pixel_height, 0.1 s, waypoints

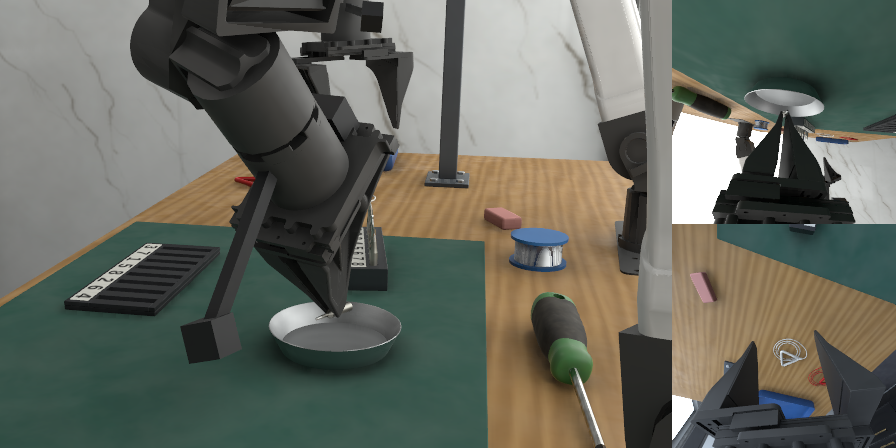R 33 128 920, 7 100 -2, -94 6 -33, 75. L -1 202 539, 38 73 57, -82 -1 57, 5. Camera 238, 0 26 97, 100 -1 0

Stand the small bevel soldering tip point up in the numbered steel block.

R363121110500499500500 L336235077487515526496
